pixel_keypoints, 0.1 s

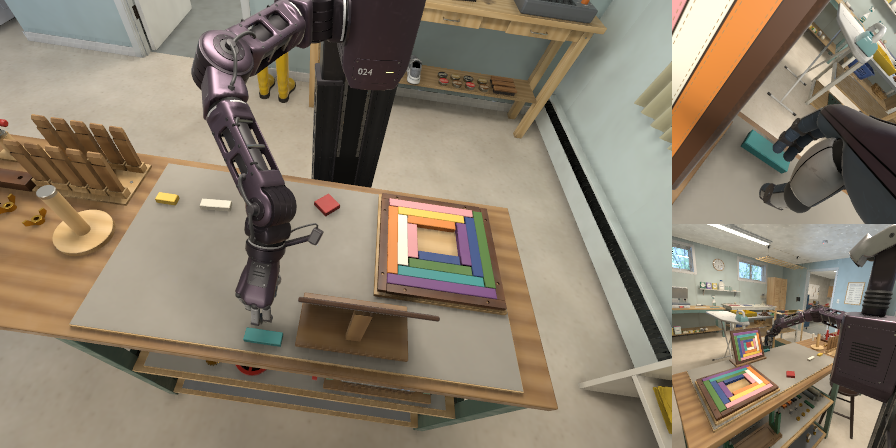R -125 151 604, -8 56 83, -21 80 -56, 31, tips 12 17 105, 20 61 106, 5 62 105, -8 34 56, -18 33 50. Base. Camera 665, 9 -58 -81

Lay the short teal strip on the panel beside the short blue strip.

R419613489430629492422673484t500499500i500500500m500500500l500500500 B500500500
